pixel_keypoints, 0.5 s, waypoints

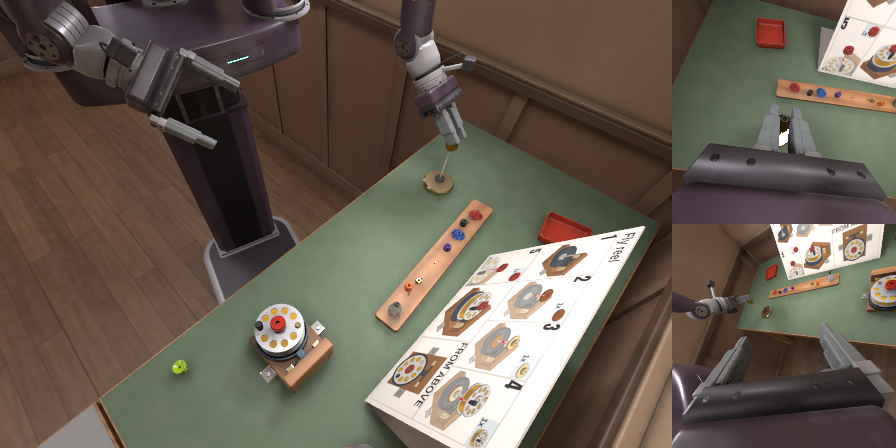R -188 -179 559, 84 35 43, -31 94 -16, 94. L 271 -198 785, 49 82 30, -69 58 -43, 17. Base. Camera 676, 1 -59 -81

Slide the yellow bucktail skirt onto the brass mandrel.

R303274499396287499371380499 L590328560607401560614392555 B500500500
